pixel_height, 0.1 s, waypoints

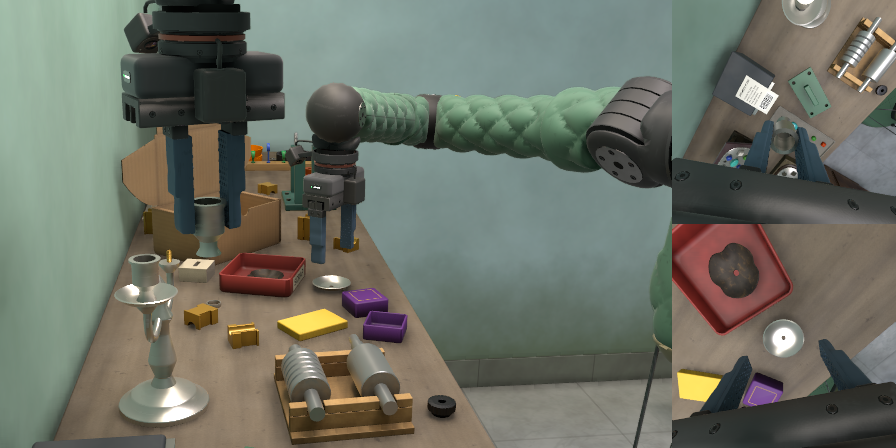R 2 370 1177, 0 100 0, 49 0 87, 80. L -96 162 597, 0 100 0, 88 0 48, 26. Base. Camera 436, 0 27 96, 100 -2 0

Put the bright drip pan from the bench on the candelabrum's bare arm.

R332252057500502500496 L207212275500499500497 B500500500
